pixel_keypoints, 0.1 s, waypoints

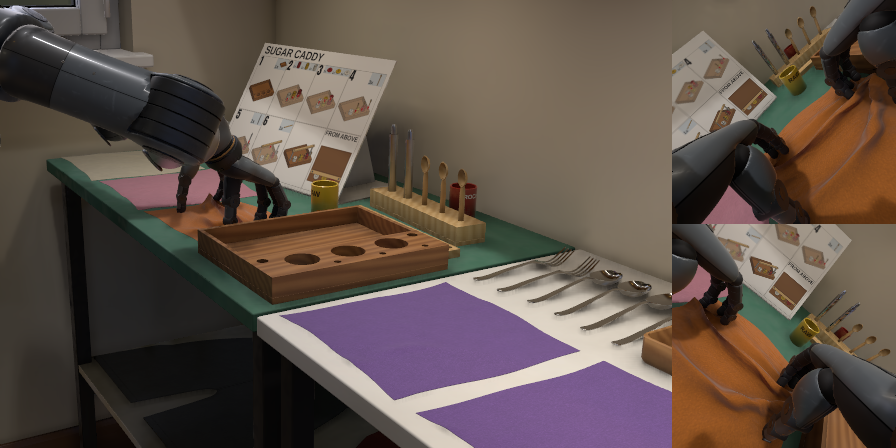R -147 0 1548, -1 96 29, 77 -18 61, 49, tips 15 7 126, 25 67 123, 6 79 124, -15 78 121. L -237 -40 1683, 0 96 29, -92 12 -37, 76, tips 16 4 124, 27 -85 125, 6 -91 124, -15 -71 122. Base. Camera 1264, 2 -96 -29

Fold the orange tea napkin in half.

R415402501409507509423502493t503534495i499491497m500493498r500498500 L372376502357472506388468498t502468500i499516499m500509499r499487500 B500500500
